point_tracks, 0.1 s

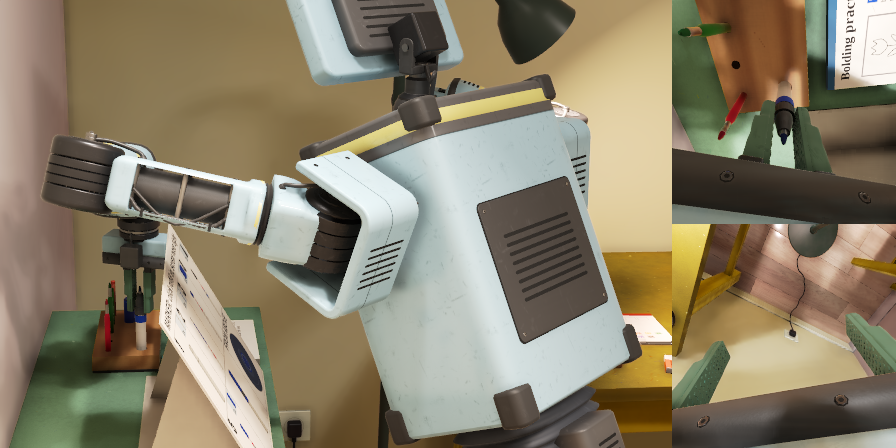R 147 -57 2262, -2 96 28, -66 20 -72, 110. L -327 133 1804, -3 96 29, 98 9 -19, 18. Base. Camera 762, 3 -96 -29
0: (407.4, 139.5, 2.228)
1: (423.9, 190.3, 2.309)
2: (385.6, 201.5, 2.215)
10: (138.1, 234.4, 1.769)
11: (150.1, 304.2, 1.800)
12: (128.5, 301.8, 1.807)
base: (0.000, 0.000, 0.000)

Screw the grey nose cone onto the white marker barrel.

0: (407.1, 139.4, 2.228)
1: (423.6, 190.1, 2.309)
2: (385.3, 201.4, 2.215)
10: (137.5, 234.6, 1.768)
11: (154.5, 304.7, 1.798)
12: (124.4, 301.6, 1.808)
